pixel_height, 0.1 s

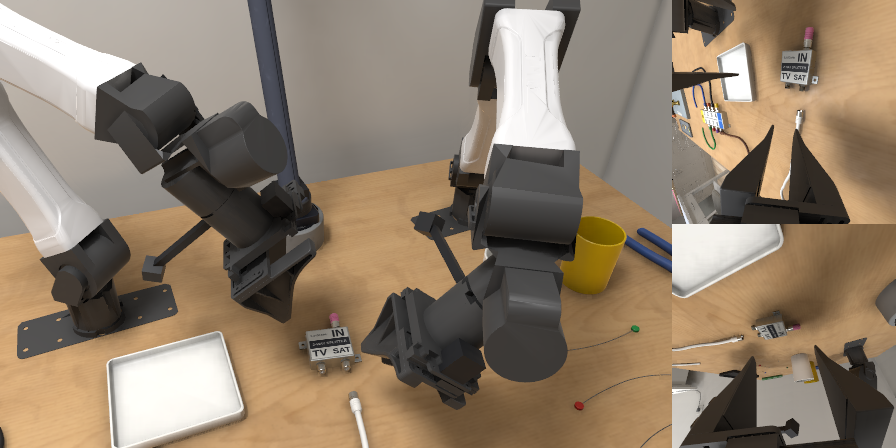R -67 445 483, 60 79 11, -16 -1 99, 75. L 48 451 402, -61 79 0, 79 61 2, 26. Camera 538, 0 58 81, 100 0 0

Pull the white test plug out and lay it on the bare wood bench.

R275289094 L378346089500500500499
